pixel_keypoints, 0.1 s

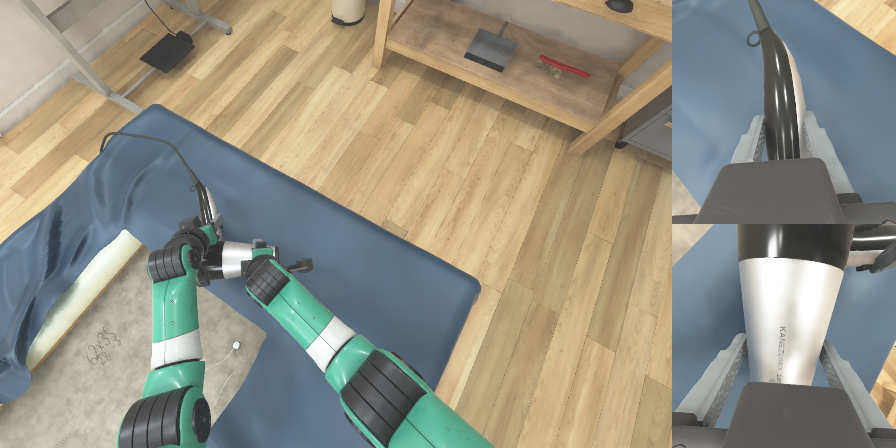R -186 83 723, -33 -5 94, 0 -100 -6, 70. L -305 -8 741, -14 -31 94, 96 -28 5, 35. Base. Head -10 69. Camera 840, 0 -36 -93

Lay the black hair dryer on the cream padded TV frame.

R430564501424575500422524500 L363519501380491500372494501
